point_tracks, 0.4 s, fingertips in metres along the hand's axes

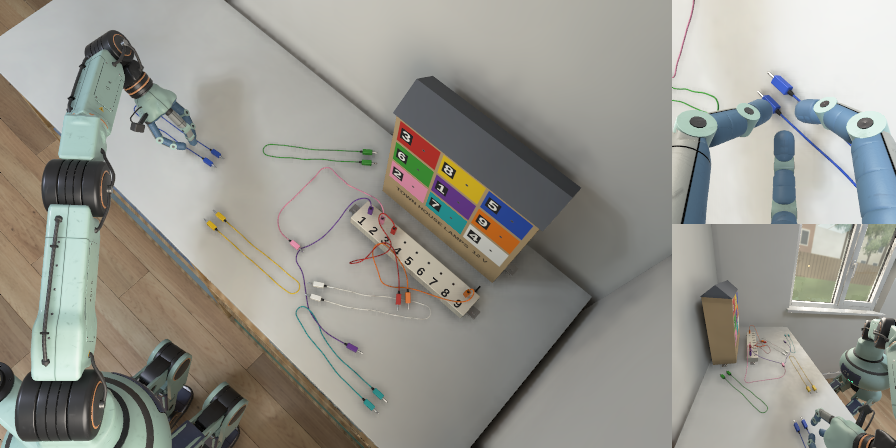R -346 -197 1401, 51 64 57, -62 -18 76, 22, tips 0 -19 146, 16 9 146, -16 9 146. Base. Camera 1284, 1 -38 -92
0: (151.5, 99.6, 1.333)
1: (190.7, 139.2, 1.386)
2: (183.1, 137.8, 1.417)
3 thumb: (0.000, -0.019, 0.146)
4 index: (0.016, 0.009, 0.146)
5 middle: (-0.016, 0.009, 0.146)
base: (0.000, 0.000, 0.000)

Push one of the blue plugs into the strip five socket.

0: (152.4, 100.6, 1.334)
1: (191.6, 140.2, 1.387)
2: (183.9, 138.8, 1.418)
5 middle: (-0.016, 0.010, 0.146)
